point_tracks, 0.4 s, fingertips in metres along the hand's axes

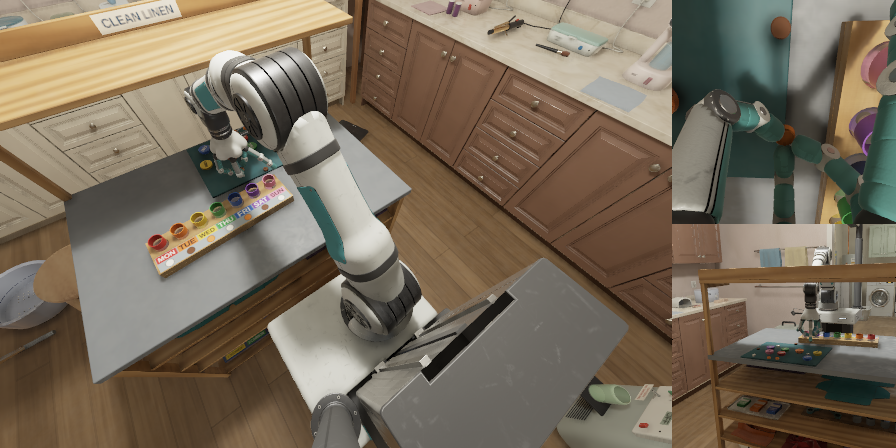R -314 -180 829, 3 50 86, -28 83 -48, 12, tips 0 -14 133, 106 -34 135, 9 12 133, -8 11 133, -106 -34 135. Base. Camera 676, 0 -52 -85
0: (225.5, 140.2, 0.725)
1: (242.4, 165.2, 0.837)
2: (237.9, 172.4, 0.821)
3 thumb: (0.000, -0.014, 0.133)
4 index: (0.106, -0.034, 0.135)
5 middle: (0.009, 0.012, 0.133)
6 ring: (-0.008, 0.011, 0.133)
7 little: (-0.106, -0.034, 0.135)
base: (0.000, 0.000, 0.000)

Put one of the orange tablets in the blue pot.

0: (216.7, 157.7, 0.668)
1: (235.4, 184.2, 0.775)
2: (230.8, 188.5, 0.767)
3 thumb: (0.000, -0.010, 0.131)
4 index: (0.103, -0.033, 0.137)
5 middle: (0.007, 0.009, 0.131)
6 ring: (-0.006, 0.009, 0.131)
7 little: (-0.102, -0.033, 0.138)
